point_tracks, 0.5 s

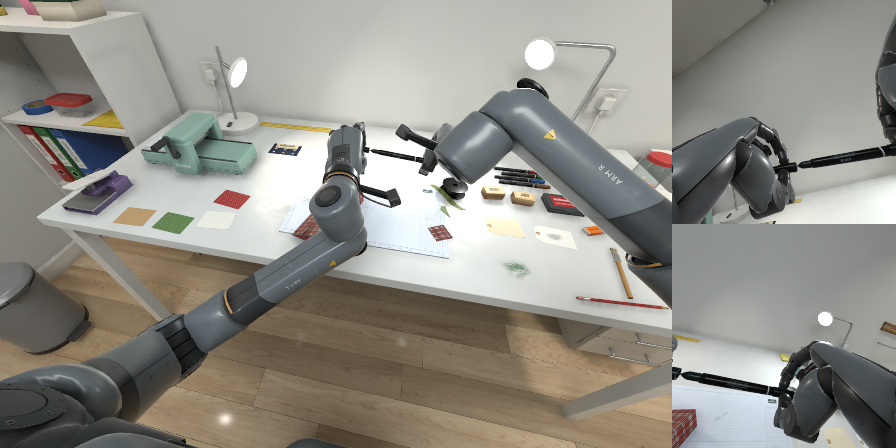R 194 -133 582, -14 29 95, 54 -78 32, 0, tips 17 33 107, 25 54 109, 6 45 64, -14 42 57. L 53 -165 589, 28 -21 94, 16 97 17, 0, tips 17 -33 107, 25 -54 109, 6 -45 63, -14 -42 56. Camera 525, 0 -70 -71
0: (457.5, 126.0, 0.468)
1: (423.6, 164.4, 0.578)
2: (427.6, 157.8, 0.585)
3: (0.017, 0.033, 0.107)
4: (0.025, 0.054, 0.109)
5: (0.006, 0.045, 0.064)
6: (-0.014, 0.042, 0.057)
10: (346.3, 143.8, 0.477)
11: (360.1, 151.9, 0.591)
12: (358.7, 142.4, 0.587)
13: (0.017, -0.033, 0.107)
14: (0.025, -0.054, 0.109)
15: (0.006, -0.045, 0.063)
16: (-0.014, -0.042, 0.056)

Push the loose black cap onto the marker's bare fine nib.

0: (457.5, 126.0, 0.468)
1: (423.5, 164.4, 0.578)
2: (427.6, 157.7, 0.585)
3: (0.020, 0.046, 0.101)
4: (0.024, 0.042, 0.100)
6: (-0.013, 0.042, 0.057)
10: (350.0, 145.3, 0.478)
11: (363.1, 153.0, 0.592)
12: (361.7, 143.6, 0.589)
13: (0.019, -0.039, 0.105)
14: (0.024, -0.048, 0.105)
16: (-0.013, -0.042, 0.057)
